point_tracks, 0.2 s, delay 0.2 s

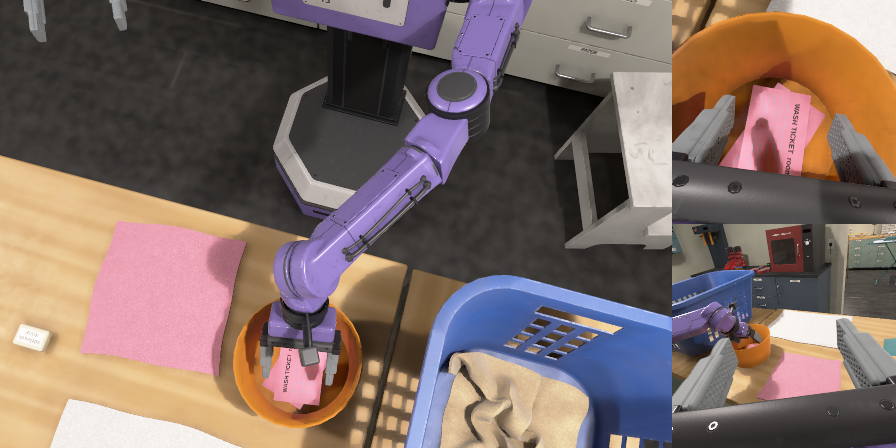R -340 -267 760, 22 95 -23, -97 19 -13, 94. L -59 230 902, -10 81 58, -99 -11 -1, 88. Camera 1884, 1 -31 -95
0: (67.6, -54.3, 0.787)
1: (122.0, 15.4, 0.768)
2: (33.1, 28.0, 0.752)
10: (302.3, 314.4, 0.833)
11: (263.2, 365.2, 0.902)
12: (331.5, 372.9, 0.903)

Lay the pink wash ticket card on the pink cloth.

0: (67.7, -54.4, 0.787)
1: (122.1, 15.2, 0.768)
2: (33.2, 27.9, 0.752)
10: (304.4, 320.3, 0.873)
11: (266.2, 368.3, 0.942)
12: (331.5, 376.1, 0.943)
